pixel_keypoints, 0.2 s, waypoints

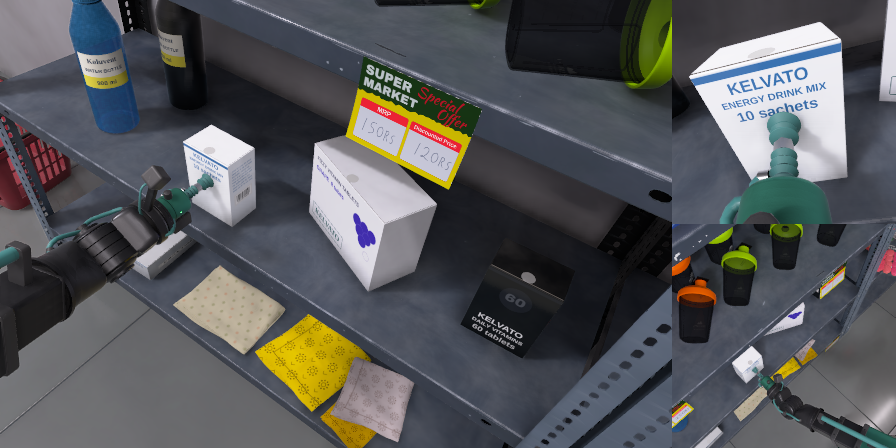R -201 -69 783, 56 -56 61, 82 46 -33, 40. Camera 612, 10 -69 -72

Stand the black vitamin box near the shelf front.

R307503490354426491383451491
